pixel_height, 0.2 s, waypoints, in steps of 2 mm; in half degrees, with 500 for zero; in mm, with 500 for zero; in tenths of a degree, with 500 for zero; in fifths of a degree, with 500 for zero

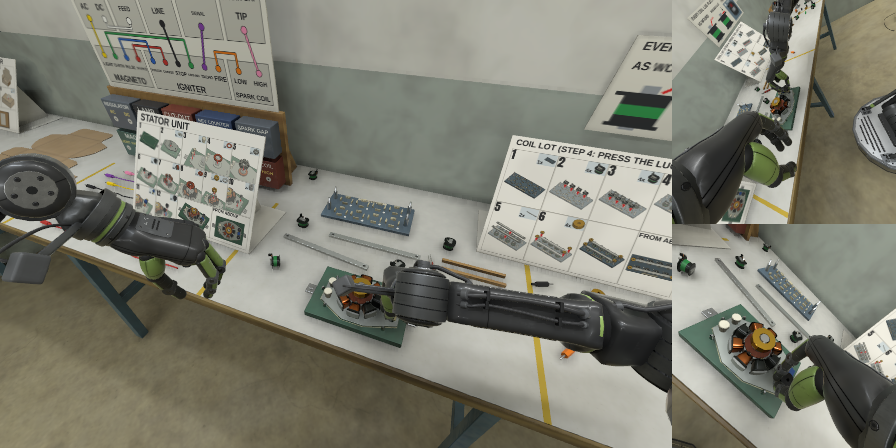R 106 516 334, -3 100 1, 15 -1 99, 7, tips 15 34 122, 22 46 124, 10 66 127, -10 41 57, -22 41 52. L -215 377 276, -1 100 -1, -96 -1 -27, 24, tips 15 -27 124, 24 -66 125, 6 -66 126, -10 -41 66, -21 -39 60. Base. Head 6 41. Camera 1381, 0 66 75, 100 0 0

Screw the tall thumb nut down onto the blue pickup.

R393308432501461497517t500490501i501515501m498505499r500500501l500500502 L194288503500500500501t500501500r500500499l500500500 B500500499 E501500
